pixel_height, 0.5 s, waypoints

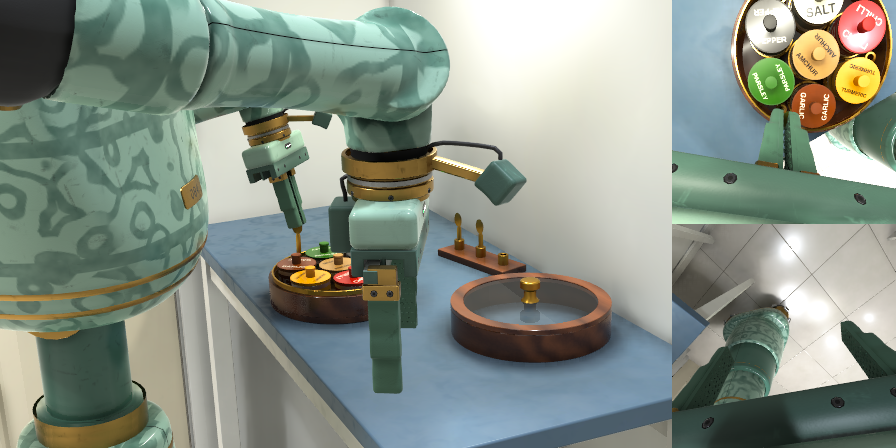R 29 326 751, 0 100 0, -16 0 -99, 110. L -83 442 1491, 24 97 -9, -39 1 -92, 4. Base. Camera 550, -2 29 96, 100 5 0

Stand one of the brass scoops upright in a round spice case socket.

R395341224 L295235080500500500496
